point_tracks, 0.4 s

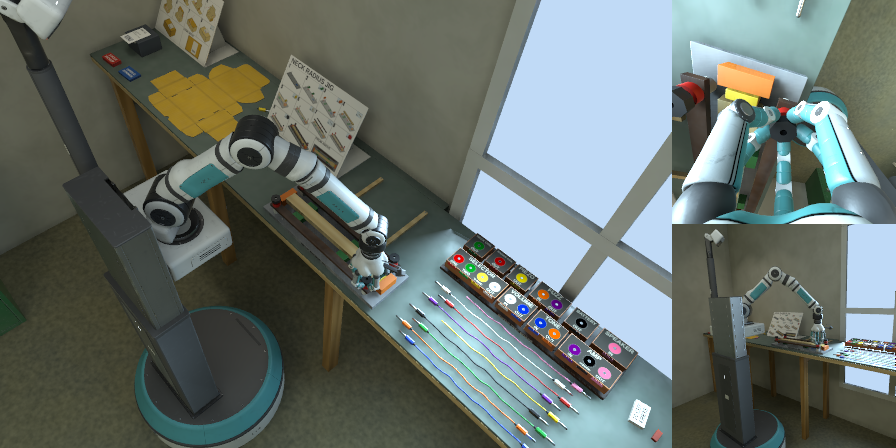R 95 171 1604, -3 62 79, -99 6 -9, 27, tips 0 -21 146, 19 -6 145, 13 17 146, -13 18 145, -21 -7 146. Base. Camera 1446, 3 -62 -78
0: (369.3, 256.7, 1.510)
1: (373.7, 278.5, 1.606)
2: (358.4, 279.5, 1.602)
3: (0.000, -0.021, 0.146)
4: (0.019, -0.006, 0.145)
5: (0.013, 0.017, 0.146)
6: (-0.013, 0.018, 0.145)
7: (-0.021, -0.007, 0.146)
base: (0.000, 0.000, 0.000)

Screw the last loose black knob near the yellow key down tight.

0: (369.2, 256.1, 1.509)
1: (373.8, 277.9, 1.605)
2: (357.9, 279.4, 1.600)
3: (0.000, -0.022, 0.146)
4: (0.020, -0.006, 0.145)
5: (0.013, 0.018, 0.146)
6: (-0.013, 0.019, 0.145)
7: (-0.022, -0.007, 0.146)
